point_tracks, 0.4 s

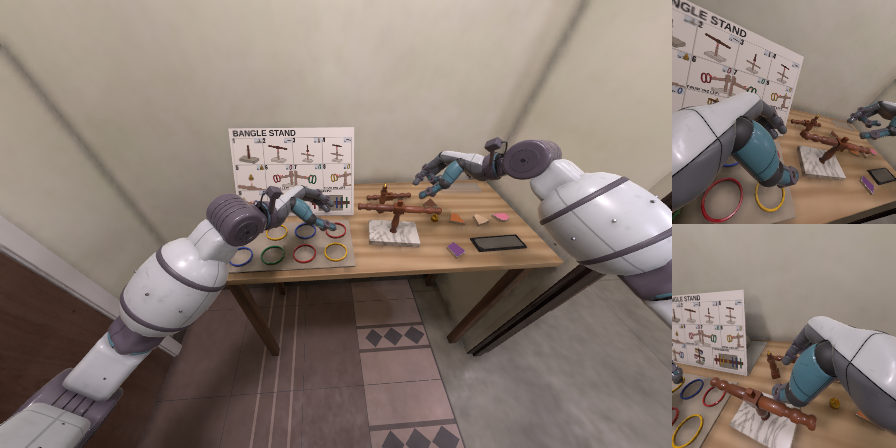R 255 -111 668, -65 54 54, -3 -72 69, 24, tips 21 27 153, 22 88 155, 9 54 92. L -21 -26 621, 82 34 46, 11 69 -71, 67, tips 22 -14 153, 30 -102 155, 6 -102 155. Base. Camera 555, 0 -72 -70
0: (458.4, 157.6, 0.603)
1: (422.7, 190.2, 0.653)
2: (418.4, 181.3, 0.683)
3: (0.021, 0.027, 0.153)
4: (0.022, 0.088, 0.155)
5: (0.009, 0.054, 0.092)
10: (287.9, 196.4, 0.566)
11: (328.9, 224.6, 0.590)
12: (326.1, 203.7, 0.653)
13: (0.022, -0.014, 0.153)
14: (0.030, -0.102, 0.155)
15: (0.006, -0.102, 0.155)
base: (0.000, 0.000, 0.000)

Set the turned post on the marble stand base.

0: (447.9, 160.0, 0.696)
1: (417.3, 188.3, 0.726)
2: (411.0, 179.8, 0.753)
4: (0.021, 0.089, 0.155)
5: (0.009, 0.054, 0.093)
10: (287.9, 196.3, 0.567)
11: (328.9, 224.6, 0.591)
12: (326.1, 203.7, 0.653)
15: (0.006, -0.102, 0.154)
